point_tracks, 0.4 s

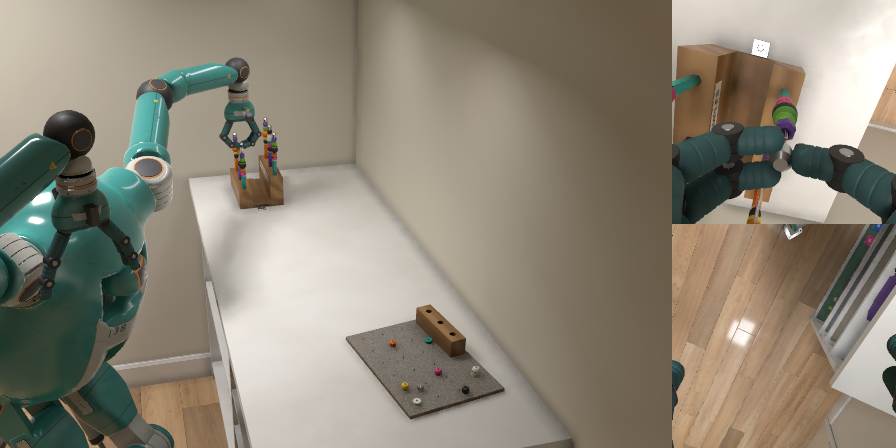R -393 80 1241, -1 90 43, 71 -30 64, 126, tips 0 -75 146, 12 74 147, -12 74 147. L -281 -226 2307, 0 89 45, -90 20 -39, 3, tips 0 12 129, 12 -8 130, -12 -9 131. Base. Camera 1772, 0 -90 -43
0: (78.8, 204.9, 1.189)
1: (45.5, 289.5, 1.194)
2: (129.0, 258.4, 1.288)
3: (0.000, -0.075, 0.146)
4: (0.012, 0.074, 0.147)
5: (-0.012, 0.074, 0.147)
10: (238.2, 108.0, 2.253)
11: (236.8, 147.4, 2.303)
12: (244.3, 146.1, 2.312)
13: (0.000, 0.012, 0.129)
14: (0.012, -0.008, 0.130)
15: (-0.012, -0.009, 0.131)
base: (0.000, 0.000, 0.000)

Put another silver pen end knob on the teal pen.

0: (79.1, 204.8, 1.189)
1: (45.7, 289.4, 1.195)
2: (129.2, 258.3, 1.288)
10: (238.1, 111.4, 2.255)
11: (237.0, 150.6, 2.305)
12: (243.3, 149.6, 2.313)
13: (0.000, 0.010, 0.128)
14: (0.012, -0.006, 0.129)
15: (-0.012, -0.006, 0.129)
